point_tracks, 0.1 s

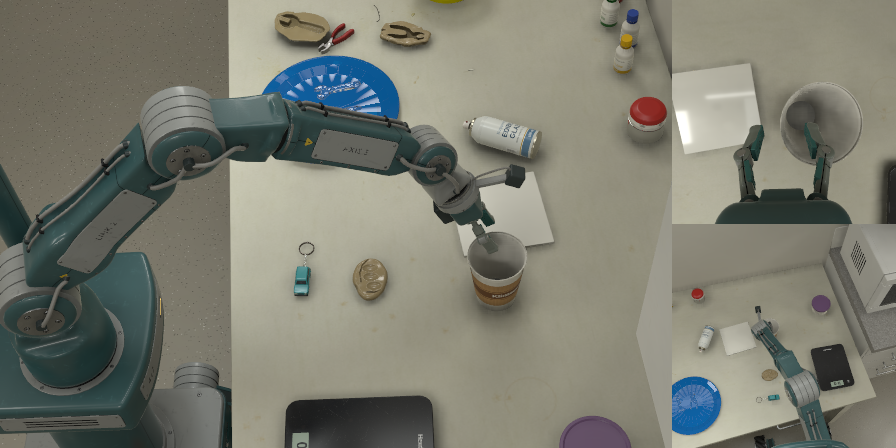R 236 15 1717, 53 56 63, 0 75 -66, 44. Camera 1527, -10 -58 -81
0: (452.2, 187.2, 1.640)
1: (486.8, 217.0, 1.738)
2: (490.8, 248.4, 1.696)

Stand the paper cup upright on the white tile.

0: (456.0, 192.5, 1.648)
1: (490.5, 221.7, 1.745)
2: (494.6, 253.1, 1.703)
